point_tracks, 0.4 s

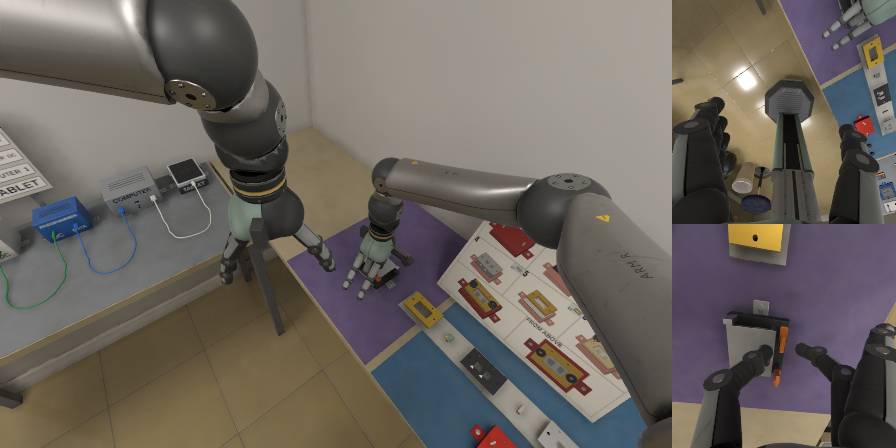R 107 124 803, 0 70 72, -66 54 -52, 25, tips 0 -22 145, 23 98 134, 0 21 147, -23 101 131. L -86 60 446, 0 69 72, 100 0 0, 126, tips 0 76 145, 23 -74 147, 0 -74 147, -23 -74 147. Base. Camera 1588, 0 -69 -72
0: (379.1, 239.5, 0.717)
1: (379.2, 263.3, 0.815)
2: (369.3, 273.6, 0.792)
3: (0.000, -0.022, 0.145)
4: (0.023, 0.098, 0.134)
5: (0.000, 0.021, 0.147)
6: (-0.023, 0.101, 0.131)
10: (264.5, 203.7, 0.359)
11: (326.3, 262.4, 0.446)
12: (230.0, 262.4, 0.446)
13: (0.000, 0.076, 0.145)
14: (0.023, -0.074, 0.147)
15: (0.000, -0.074, 0.147)
16: (-0.023, -0.074, 0.147)
base: (0.000, 0.000, 0.000)

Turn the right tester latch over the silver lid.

0: (378.3, 243.8, 0.728)
1: (376.4, 268.3, 0.822)
2: (371.0, 275.5, 0.805)
3: (0.000, -0.013, 0.145)
4: (0.023, 0.102, 0.129)
5: (0.000, 0.013, 0.147)
6: (-0.023, 0.103, 0.129)
10: (264.5, 203.7, 0.359)
11: (326.3, 262.5, 0.446)
12: (229.9, 262.4, 0.446)
